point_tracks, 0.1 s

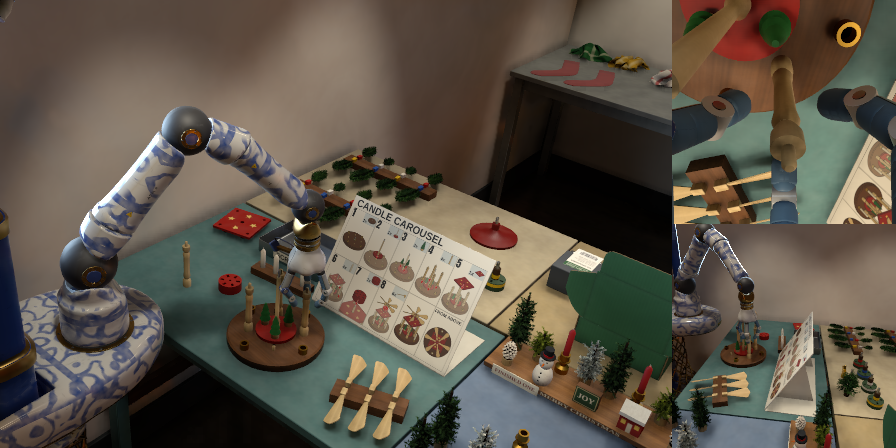R -70 174 1778, -4 85 52, 88 -23 43, 47, tips 0 -31 146, 28 16 146, -28 16 147. Base. Camera 1937, 9 -86 -51
0: (306.1, 254.6, 1.715)
1: (292.5, 300.4, 1.764)
2: (317.9, 292.8, 1.792)
3: (0.000, -0.031, 0.146)
4: (0.028, 0.016, 0.146)
5: (-0.028, 0.016, 0.147)
base: (0.000, 0.000, 0.000)

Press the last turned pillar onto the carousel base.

0: (306.5, 249.6, 1.708)
1: (292.8, 295.7, 1.757)
2: (318.4, 288.1, 1.785)
3: (0.000, -0.032, 0.147)
4: (0.028, 0.016, 0.147)
